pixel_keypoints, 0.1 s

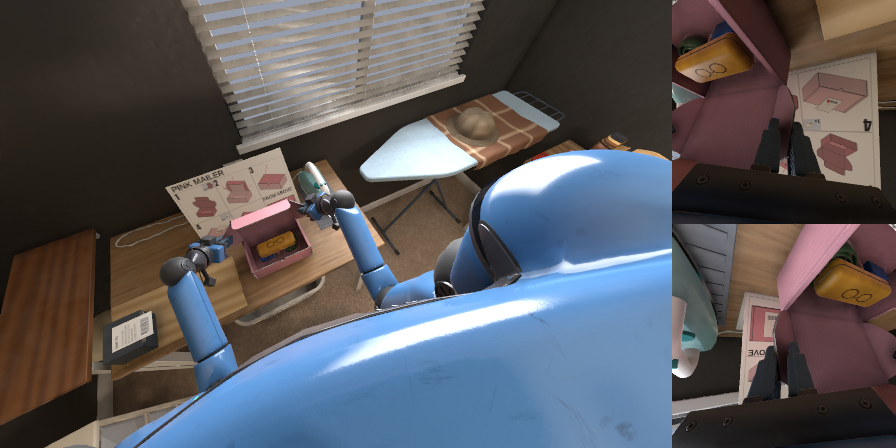R -125 -57 845, -65 4 76, -48 75 -45, 15. L -380 55 776, 8 -29 95, -99 -10 5, 15. Base. Camera 861, 0 -51 -86

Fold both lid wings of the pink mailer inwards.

R482479490468475493463482500 L376547500389524498396523501 B500500500
